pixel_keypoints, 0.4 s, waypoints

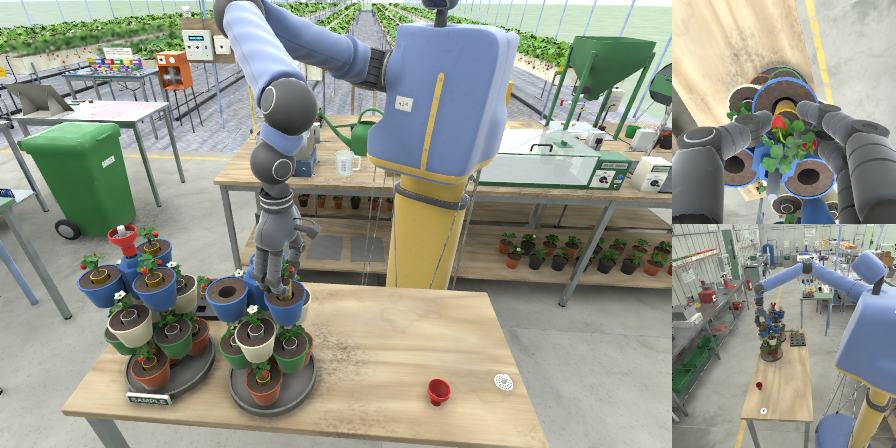R -109 116 744, -1 84 55, -44 49 -76, 24, tips 0 -23 176, 15 22 178, -15 24 178. Base. Camera 895, 1 -84 -54

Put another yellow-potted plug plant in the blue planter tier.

R444521515452584506445596521t500506498i500495498m500494498 B500500500
